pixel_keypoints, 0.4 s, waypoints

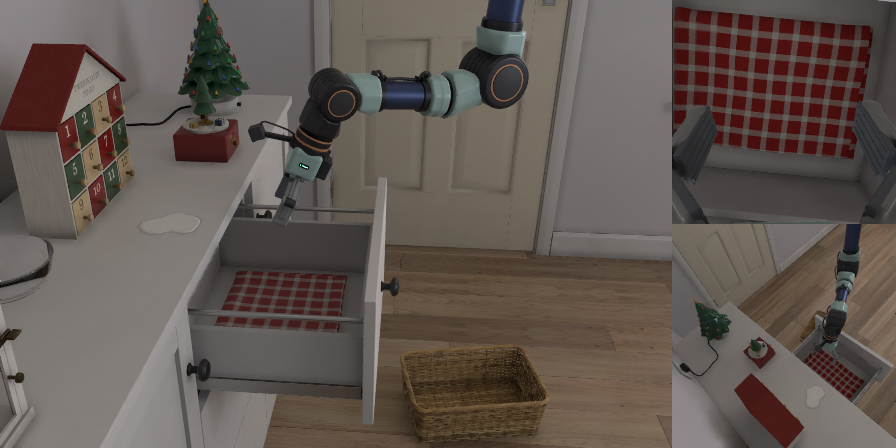R -101 -24 1237, -42 82 40, -3 -45 89, 96. Base. Camera 1329, 0 -89 -45

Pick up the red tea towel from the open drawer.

R470399503 B500500500
